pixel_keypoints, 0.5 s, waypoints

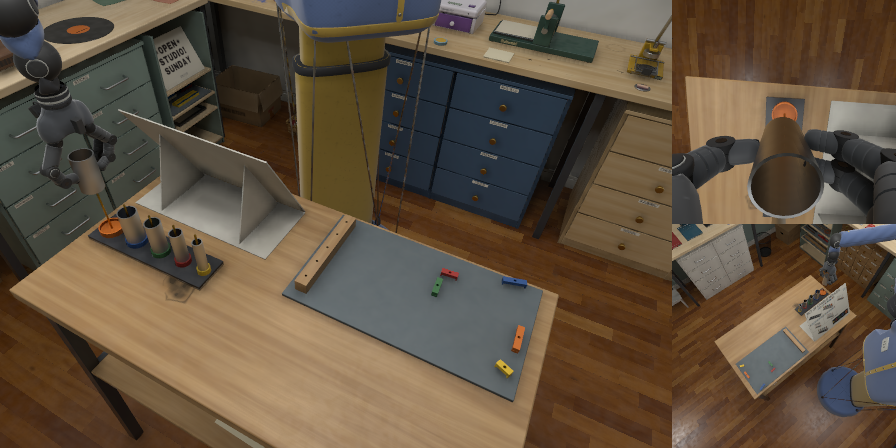R -559 -113 1049, -2 72 69, 46 -61 65, 42, tips 0 -34 159, 15 29 160, -15 31 160. Base. Camera 853, 3 -72 -70

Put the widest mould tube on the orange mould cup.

R244401550256470554271452543t500514493i500488495m500488495 B500500500
